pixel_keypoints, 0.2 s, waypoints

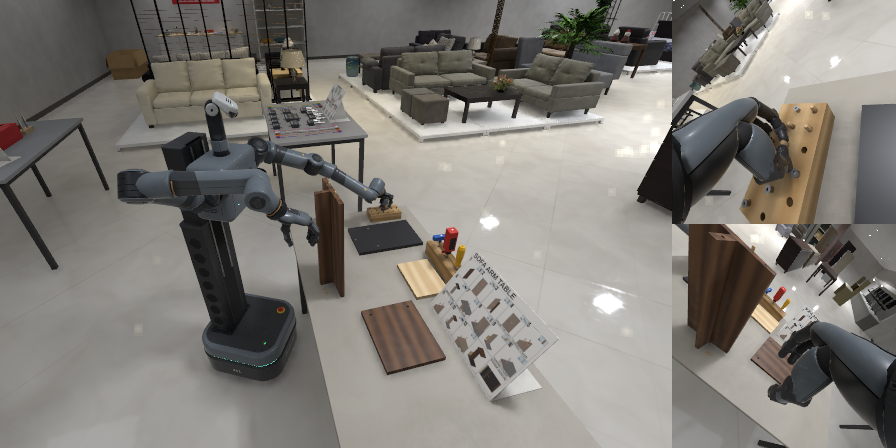R -113 50 1083, 4 83 55, 93 -23 28, 45, tips 17 16 124, 26 78 124, 6 78 124, -15 78 121. L 286 -84 1977, 1 83 56, -54 48 -69, 0, tips 17 -36 107, 25 -55 109, 6 -44 69, -13 -41 61. Base. Camera 1799, -1 -83 -56

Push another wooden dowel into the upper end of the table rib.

R460473500453526500473519500t500500500i500500500r500500500 L550449500548478500549476500t501497499i500503498m500500498r500500499 B500500500
